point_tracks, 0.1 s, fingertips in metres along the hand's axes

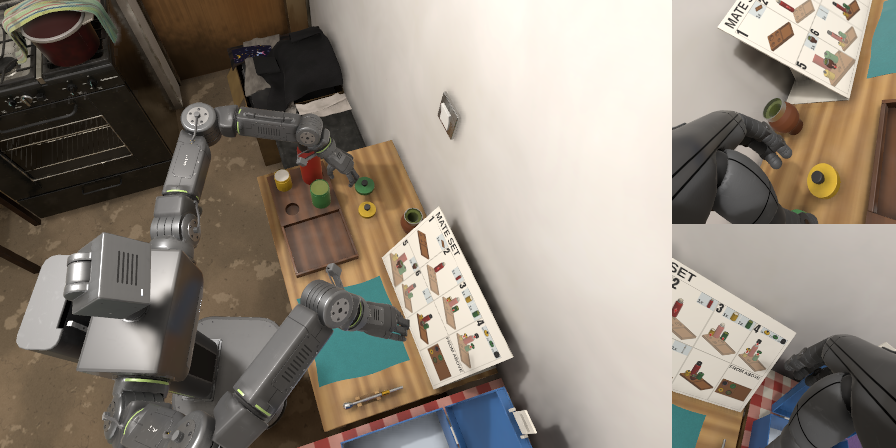R 88 203 884, 4 45 89, 100 1 -5, 81, tips 13 -10 103, 18 89 104, 3 90 105, -11 90 102, -24 88 86. L 17 -136 1306, 3 44 90, -92 -34 20, 50, tips 13 -8 105, 20 -71 105, 6 -70 105, -8 -34 56, -18 -33 50. Base. Camera 1300, -4 -44 -90
0: (380.9, 305.3, 0.776)
1: (353.2, 320.6, 0.886)
2: (402.0, 321.7, 0.881)
3 thumb: (0.013, -0.010, 0.103)
4 index: (0.018, 0.089, 0.104)
5 middle: (0.003, 0.090, 0.105)
6 ring: (-0.011, 0.090, 0.102)
7 little: (-0.024, 0.088, 0.086)
10: (339.7, 155.4, 1.198)
11: (330.1, 174.7, 1.313)
12: (351.1, 182.1, 1.299)
13 thumb: (0.013, -0.008, 0.105)
14 index: (0.020, -0.071, 0.105)
15 middle: (0.006, -0.070, 0.105)
16 ring: (-0.008, -0.034, 0.056)
17 little: (-0.018, -0.033, 0.050)
base: (0.000, 0.000, 0.000)

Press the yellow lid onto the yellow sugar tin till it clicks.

0: (381.0, 305.0, 0.777)
1: (353.3, 320.4, 0.886)
2: (402.1, 321.5, 0.882)
10: (349.8, 162.6, 1.235)
11: (340.5, 183.1, 1.345)
12: (359.8, 185.7, 1.339)
13 thumb: (0.013, -0.012, 0.105)
14 index: (0.020, -0.066, 0.105)
15 middle: (0.006, -0.065, 0.105)
16 ring: (-0.009, -0.034, 0.056)
17 little: (-0.017, -0.033, 0.050)
